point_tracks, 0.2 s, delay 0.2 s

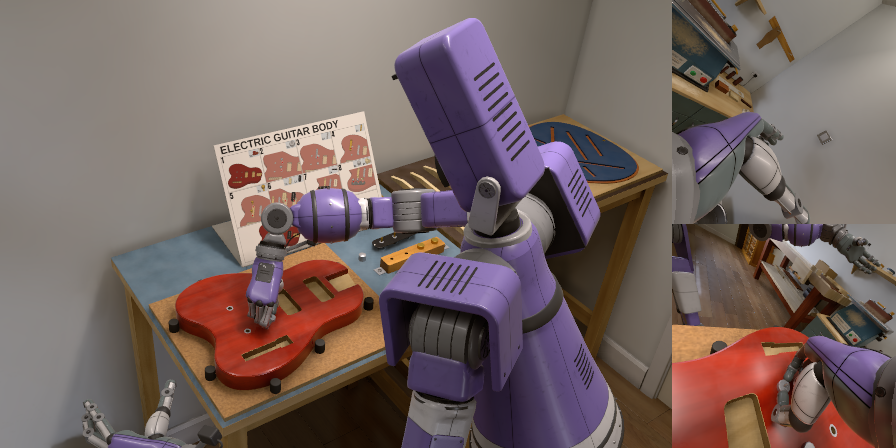R -143 208 1640, -5 81 58, -22 56 -80, 7, tips 17 30 106, 18 61 108, 7 43 74, -10 40 66. L -300 255 1121, -29 -57 77, 95 -23 19, 96, tips 15 12 123, 21 -106 124, 4 -106 125, -13 -107 122. Base. Camera 1181, 5 -81 -58
0: (268.2, 276.8, 1.570)
1: (270.2, 315.9, 1.651)
2: (266.5, 324.3, 1.629)
3: (0.017, 0.030, 0.106)
4: (0.018, 0.061, 0.108)
5: (0.007, 0.043, 0.074)
6: (-0.010, 0.040, 0.066)
10: (137.6, 463.7, 1.029)
11: (169.2, 386.4, 1.132)
12: (89.5, 408.2, 1.110)
13: (0.015, 0.012, 0.123)
14: (0.021, -0.106, 0.124)
15: (0.004, -0.106, 0.125)
16: (-0.013, -0.107, 0.122)
base: (0.000, 0.000, 0.000)

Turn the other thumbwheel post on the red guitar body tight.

0: (268.5, 276.4, 1.572)
1: (272.9, 317.8, 1.647)
2: (265.0, 321.4, 1.637)
3: (0.018, 0.038, 0.104)
4: (0.019, 0.055, 0.105)
5: (0.007, 0.044, 0.069)
6: (-0.010, 0.040, 0.061)
10: (137.9, 463.5, 1.029)
11: (169.4, 386.2, 1.133)
12: (89.7, 408.0, 1.110)
